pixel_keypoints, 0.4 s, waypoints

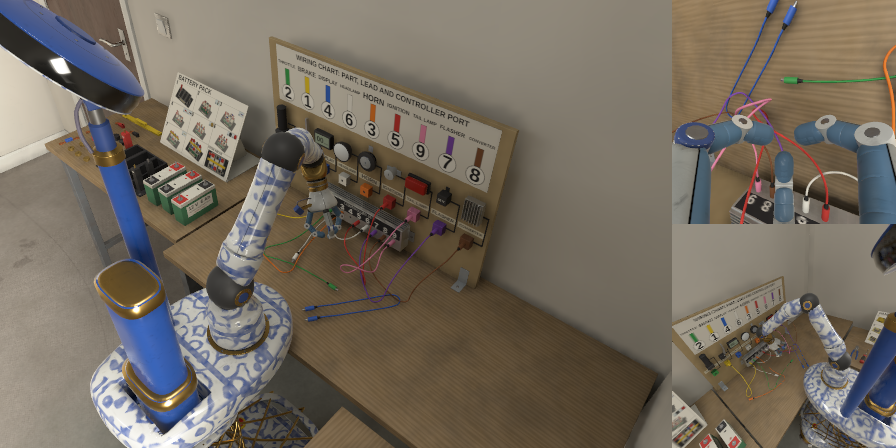R -20 38 1595, 20 93 29, -25 -24 94, 23, tips 0 -19 133, 17 9 132, -17 10 133. Base. Camera 1236, 1 -75 -66

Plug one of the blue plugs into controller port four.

R496481491487543486494536490t500499500i500500499m500500500 B500500500
